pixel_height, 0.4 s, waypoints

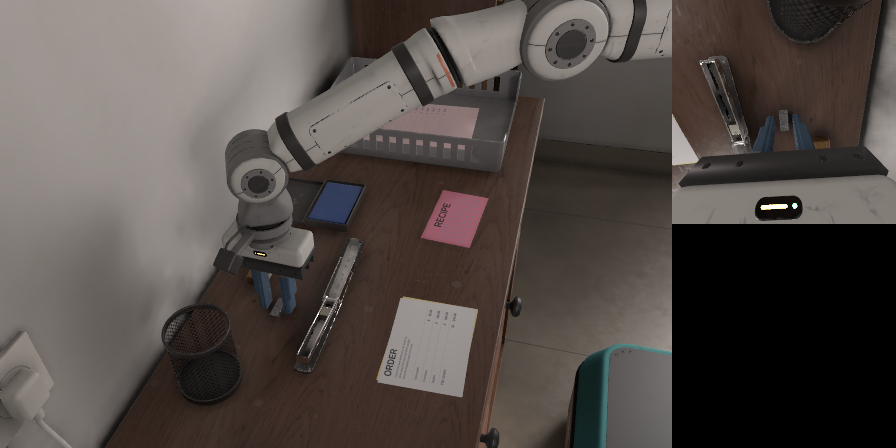R -129 679 658, -1 100 -2, -94 0 34, 25. Camera 698, -4 64 77, 100 7 0

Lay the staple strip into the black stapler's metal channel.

R276302015500500500485
